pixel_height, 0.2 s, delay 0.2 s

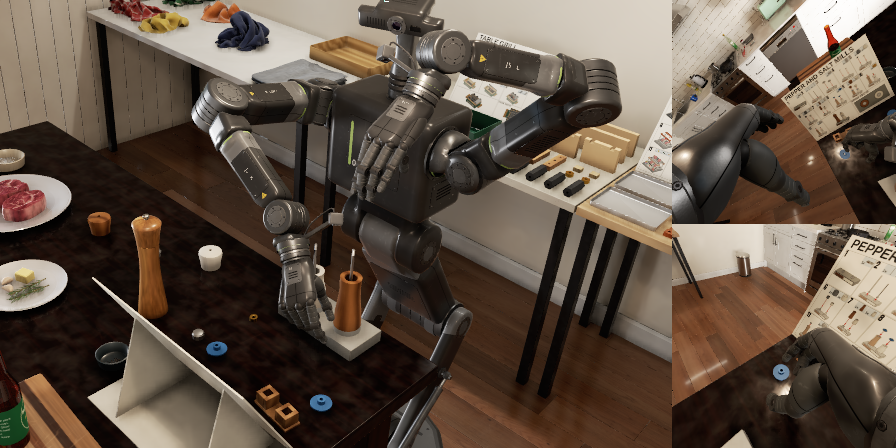R 41 911 1116, 49 87 -10, -20 0 -98, 33, tips 15 13 124, 15 80 125, 7 43 75, -10 40 66, -22 39 60. L 113 566 1082, 0 100 0, 68 0 73, 96, tips 15 12 123, 21 -106 124, 4 -106 125, -13 -107 122, -28 -104 102. Base. Camera 1056, 3 52 85, 100 -7 0

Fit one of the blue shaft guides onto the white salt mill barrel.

R317372070499500500501t500500500i500500500m500500500r500500500l500500500 L381176490 B500500500
